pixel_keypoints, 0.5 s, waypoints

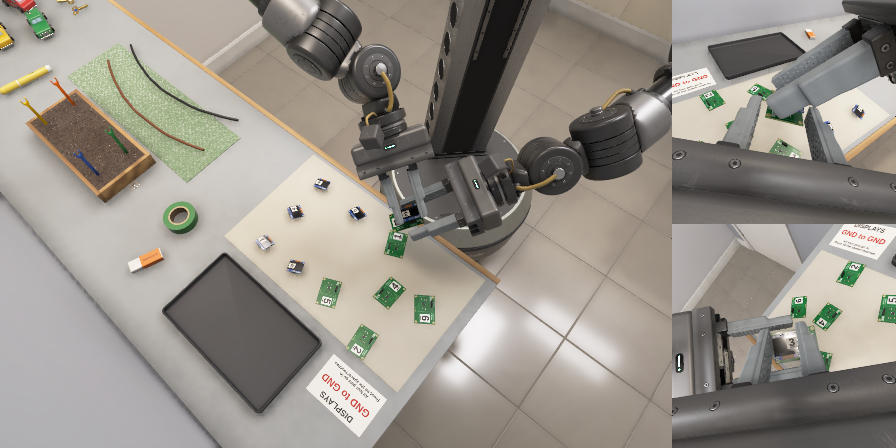R 113 -18 655, 32 91 24, -94 29 17, 26. L 122 -9 679, -89 36 28, -17 -82 55, 48. Camera 1556, -4 -45 -89

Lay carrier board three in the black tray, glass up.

R527366462559480467546486460 L654444499573463499585515499
